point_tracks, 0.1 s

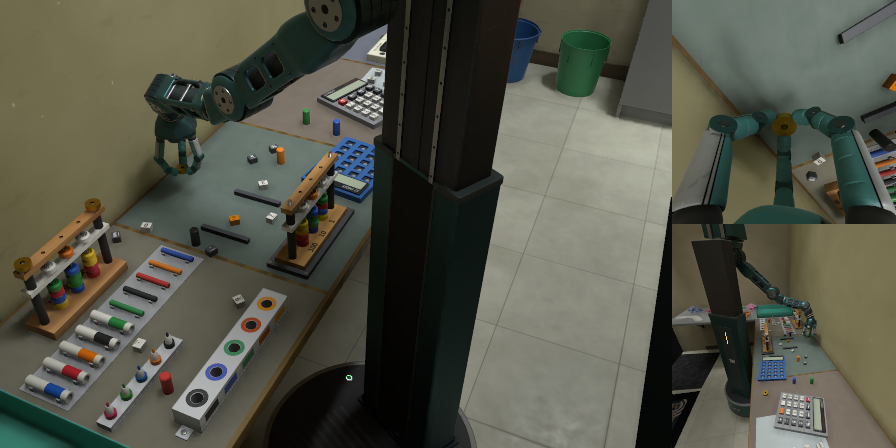R -358 -133 1636, 0 77 63, 10 63 -77, 23, tips 0 -20 152, 17 10 152, -17 10 152. Base. Camera 1008, 0 -77 -63
0: (174.0, 121.5, 1.560)
1: (182.1, 160.9, 1.653)
2: (180.8, 171.4, 1.620)
3: (0.000, -0.020, 0.152)
4: (0.017, 0.010, 0.152)
5: (-0.017, 0.010, 0.152)
base: (0.000, 0.000, 0.000)

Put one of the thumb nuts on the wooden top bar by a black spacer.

0: (172.6, 112.9, 1.547)
1: (180.6, 154.8, 1.634)
2: (179.7, 161.7, 1.612)
3: (0.000, -0.008, 0.146)
4: (0.001, 0.001, 0.143)
5: (-0.002, 0.001, 0.143)
base: (0.000, 0.000, -0.001)
